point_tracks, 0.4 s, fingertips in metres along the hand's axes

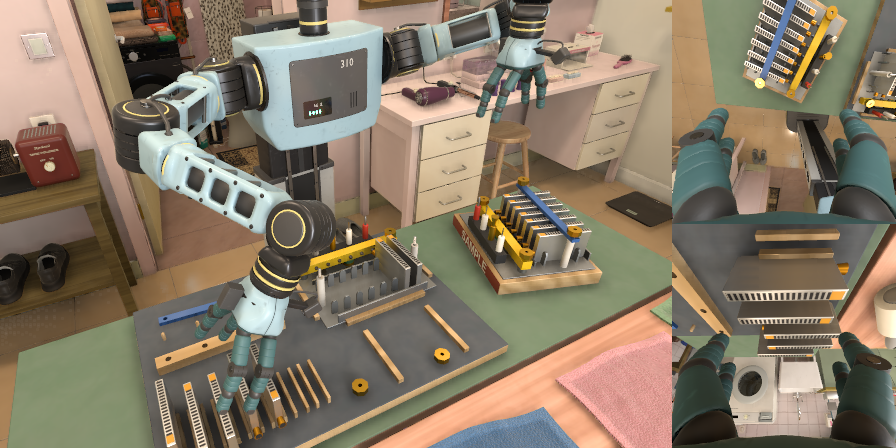R -148 188 598, -49 83 26, 44 49 -75, 112, tips 18 -65 131, 19 65 131, -19 65 131, -19 -65 131. L 352 -235 896, 3 83 56, -85 32 -43, 112, tips 19 66 131, 19 -66 131, -19 -66 131, -19 66 131. Base. Camera 607, -3 -83 -56
0: (264.1, 292.2, 0.567)
1: (212.6, 330.3, 0.647)
2: (237.7, 402.6, 0.548)
3 thumb: (0.018, -0.065, 0.131)
4 index: (0.019, 0.065, 0.131)
5 middle: (-0.019, 0.065, 0.131)
6 ring: (-0.019, -0.065, 0.131)
10: (522.8, 42.4, 0.829)
11: (487.5, 112.6, 0.868)
12: (532.1, 99.0, 0.924)
13 thumb: (0.019, 0.066, 0.131)
14 index: (0.019, -0.066, 0.131)
15 middle: (-0.019, -0.066, 0.131)
16 ring: (-0.019, 0.066, 0.131)
base: (0.000, 0.000, 0.000)

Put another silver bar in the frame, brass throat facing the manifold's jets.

0: (268.4, 304.9, 0.579)
1: (217.5, 341.6, 0.659)
2: (243.6, 413.5, 0.560)
4 index: (0.019, 0.066, 0.130)
5 middle: (-0.019, 0.064, 0.132)
10: (522.8, 42.4, 0.829)
11: (487.6, 112.7, 0.868)
12: (532.1, 99.1, 0.924)
